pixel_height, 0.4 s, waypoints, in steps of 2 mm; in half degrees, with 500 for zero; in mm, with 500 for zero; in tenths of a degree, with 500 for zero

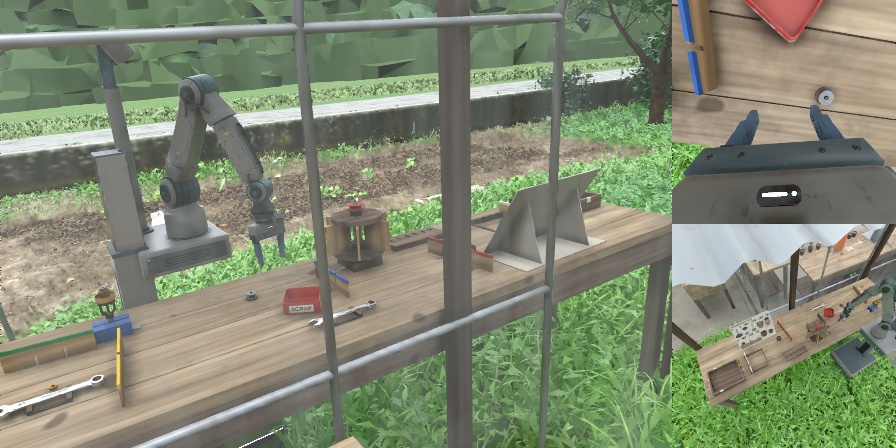R -257 551 1493, 5 100 -5, -74 0 -67, 74. Base. Camera 1464, -3 29 96, 100 9 0

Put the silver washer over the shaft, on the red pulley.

R255273438506496506500 B500500500
